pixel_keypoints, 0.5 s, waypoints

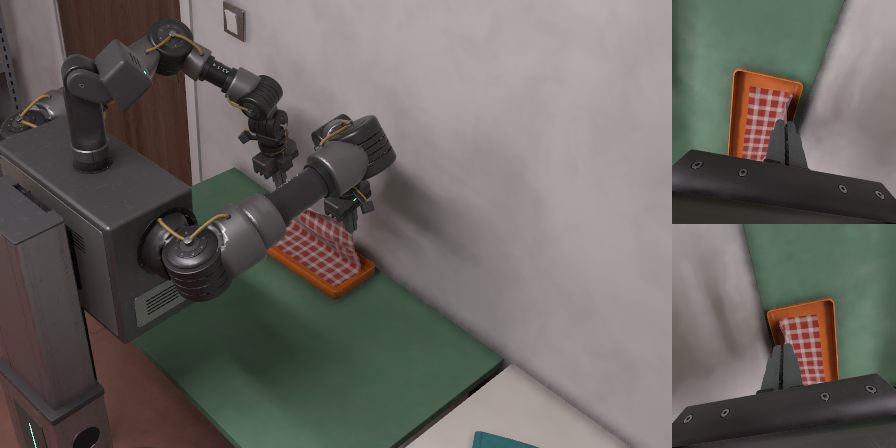R 36 6 2011, 10 68 73, -68 58 -45, 2. L -139 -99 2141, 10 68 73, 68 -58 45, 2. Base. Camera 2182, 5 -79 -61

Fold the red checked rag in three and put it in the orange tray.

R491492498497541497493547499 L419428497429476497425481498 B500500500
